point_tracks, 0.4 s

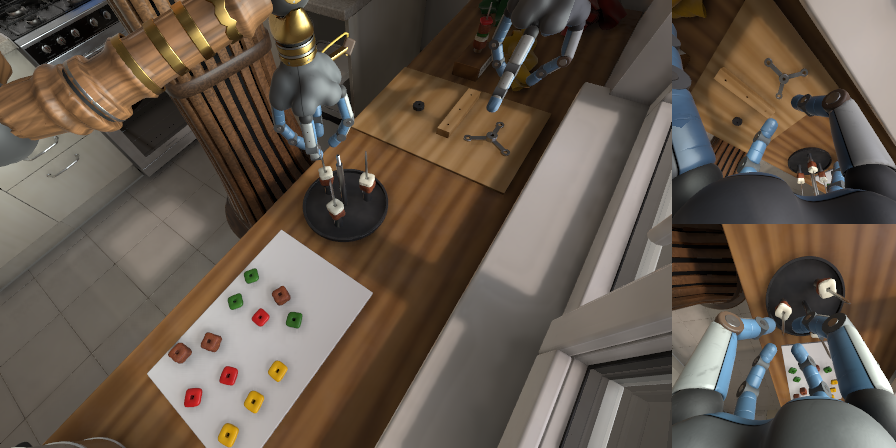R -38 -172 632, 12 51 86, 0 86 -51, 41, tips 0 -31 179, 30 0 179, 0 30 179, -30 0 179. L 391 -323 653, 11 51 85, 79 47 -38, 36, tips 0 28 179, 146 0 157, 0 -28 179, -146 0 157. Camera 637, -11 -50 -86
0: (305.2, 88.5, 0.529)
1: (317.2, 129.3, 0.647)
2: (316.2, 150.6, 0.616)
3: (0.000, -0.031, 0.179)
4: (0.030, 0.000, 0.179)
5: (0.000, 0.030, 0.179)
6: (-0.030, 0.000, 0.179)
10: (544.6, 9.9, 0.550)
11: (531.6, 75.6, 0.642)
12: (504.7, 68.2, 0.664)
13: (0.000, 0.028, 0.179)
14: (0.146, 0.000, 0.157)
15: (0.000, -0.028, 0.179)
16: (-0.146, 0.000, 0.157)

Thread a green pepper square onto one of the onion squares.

0: (284.2, 111.0, 0.514)
1: (298.5, 148.4, 0.633)
2: (299.8, 171.0, 0.601)
10: (544.5, 9.9, 0.550)
11: (531.5, 75.6, 0.642)
12: (504.7, 68.2, 0.664)
